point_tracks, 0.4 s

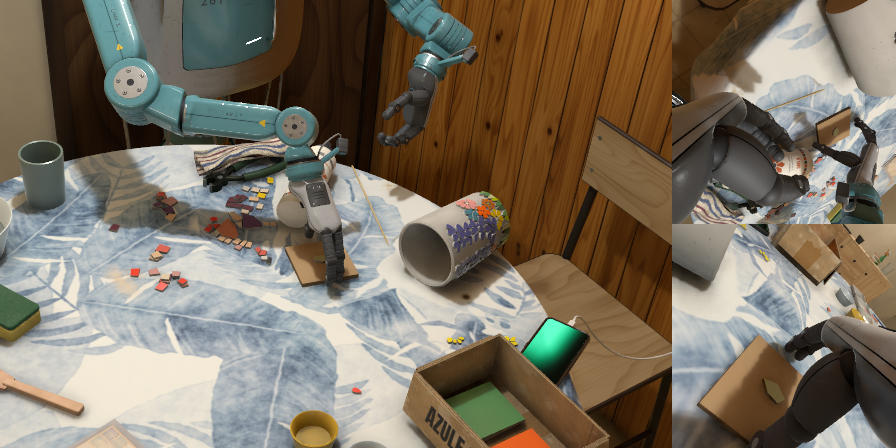R -23 55 1795, -6 81 59, 36 57 -74, 96, tips 16 -20 120, 22 108 123, 4 110 123. L 94 -175 1895, -66 41 -63, -2 -85 -53, 29, tips 15 -25 125, 21 -69 125, 4 -69 125. Camera 1904, 7 -79 -61
0: (324.9, 197.1, 1.724)
1: (309.3, 235.7, 1.838)
2: (333.5, 276.1, 1.752)
3: (0.016, -0.020, 0.120)
4: (0.022, 0.108, 0.123)
5: (0.004, 0.110, 0.123)
10: (428.7, 102.6, 1.971)
11: (388.0, 112.7, 1.882)
12: (387.8, 137.4, 1.908)
13: (0.015, -0.025, 0.125)
14: (0.021, -0.069, 0.125)
15: (0.004, -0.069, 0.125)

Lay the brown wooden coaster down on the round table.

0: (327.5, 165.7, 1.687)
1: (311.4, 207.0, 1.801)
2: (336.2, 246.8, 1.715)
3: (0.016, -0.020, 0.119)
4: (0.021, 0.114, 0.119)
5: (0.004, 0.114, 0.121)
10: (428.7, 102.4, 1.971)
11: (388.0, 112.6, 1.882)
12: (387.7, 137.2, 1.908)
13: (0.015, -0.024, 0.125)
